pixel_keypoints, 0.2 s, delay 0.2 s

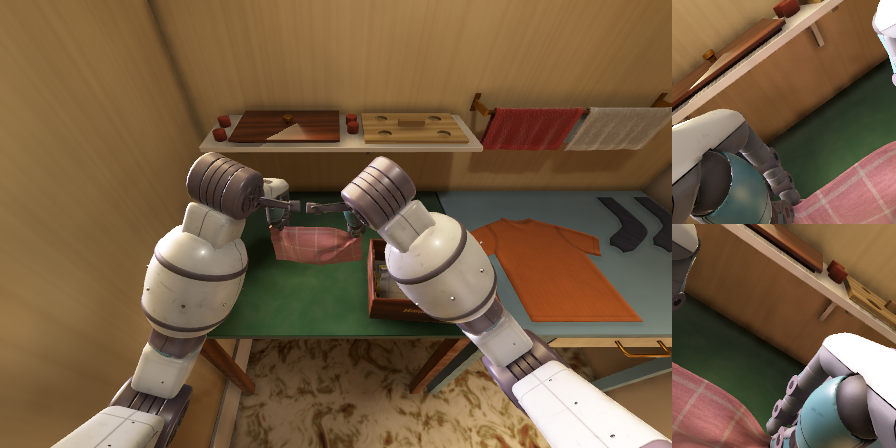R 48 10 625, 1 65 76, 6 -76 65, 0, tips 20 49 153, 31 61 154, 6 61 155. L -136 -1 634, 0 65 76, -6 76 -64, 0, tips 20 -55 151, 31 -68 155, 6 -66 154. Base. Head 0 46. Camera 682, 0 -70 -72

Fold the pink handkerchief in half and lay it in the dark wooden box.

R537437445532501455531491455t504527489i498485493m501491495 L445431446452495455454484456t505483492i498516493m501507497 B500500500
